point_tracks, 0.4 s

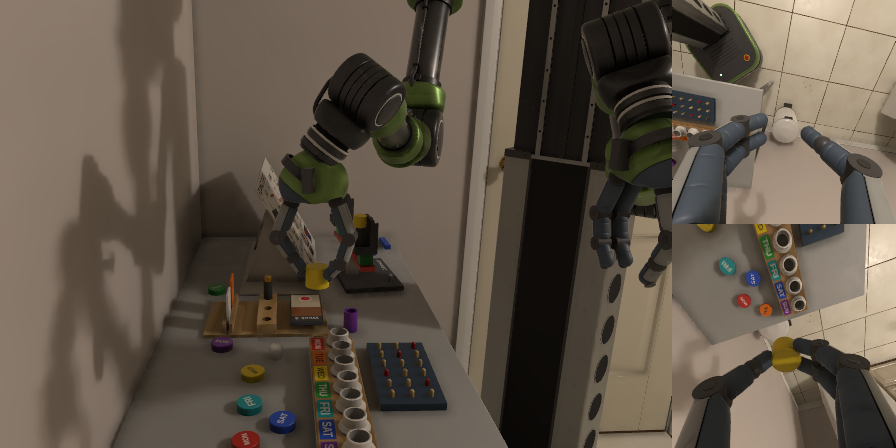R -26 57 786, 2 99 14, 99 0 -14, 19, tips 0 -18 143, 12 18 146, -12 19 146. L 319 41 641, -2 96 29, 18 28 -94, 36, tips 0 27 146, 12 -26 147, -12 -26 147. Base. Camera 578, 2 -96 -28
0: (312.5, 175.2, 0.769)
1: (300.4, 266.3, 0.789)
2: (329.8, 266.5, 0.783)
3: (0.000, -0.018, 0.143)
4: (0.012, 0.018, 0.146)
5: (-0.012, 0.019, 0.146)
10: (650.7, 150.2, 0.607)
11: (648.9, 270.4, 0.615)
12: (615.1, 252.3, 0.668)
13: (0.000, 0.027, 0.146)
14: (0.012, -0.026, 0.147)
15: (-0.012, -0.026, 0.147)
base: (0.000, 0.000, 0.000)

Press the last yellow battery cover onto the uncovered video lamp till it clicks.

0: (312.6, 175.2, 0.769)
1: (306.0, 266.4, 0.787)
2: (324.3, 266.5, 0.783)
3: (0.000, 0.013, 0.126)
4: (0.012, -0.013, 0.130)
5: (-0.012, -0.012, 0.130)
10: (651.3, 150.5, 0.606)
11: (649.3, 270.8, 0.614)
12: (615.7, 252.8, 0.667)
13: (0.000, 0.027, 0.145)
base: (-0.001, -0.001, -0.015)
